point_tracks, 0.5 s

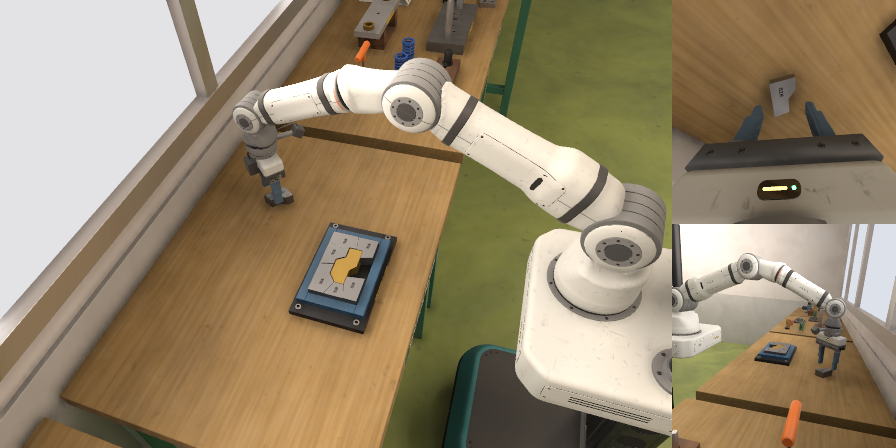R -153 -82 1227, 8 67 74, 47 63 -62, 61. Camera 1720, -7 -66 -75
0: (262.1, 150.0, 1.138)
1: (264.6, 179.0, 1.252)
2: (278.0, 198.9, 1.202)

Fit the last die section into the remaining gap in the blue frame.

0: (262.0, 150.5, 1.142)
1: (264.0, 179.3, 1.256)
2: (277.6, 199.1, 1.207)
